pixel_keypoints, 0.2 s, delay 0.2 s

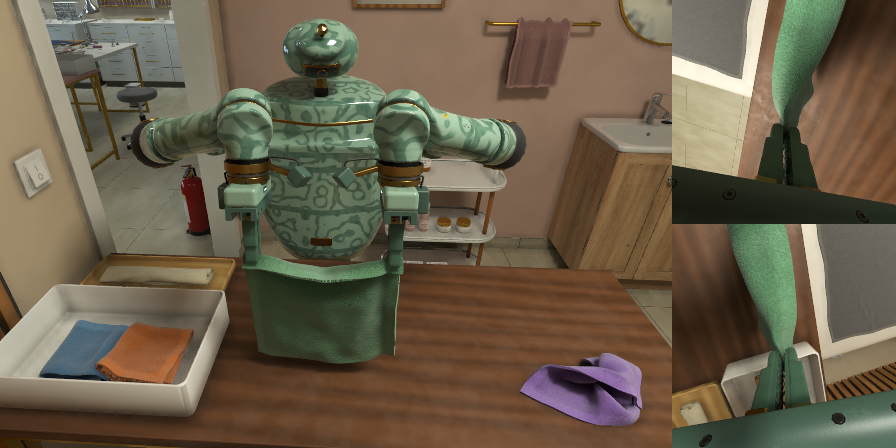R -134 47 706, -1 94 33, -5 33 -94, 4. L 93 52 693, -1 94 33, 4 -33 94, 4. Base. Camera 686, 0 -86 -51

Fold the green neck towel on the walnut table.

R412435500418540496415546503 L561440500556546497558553504 B500500500
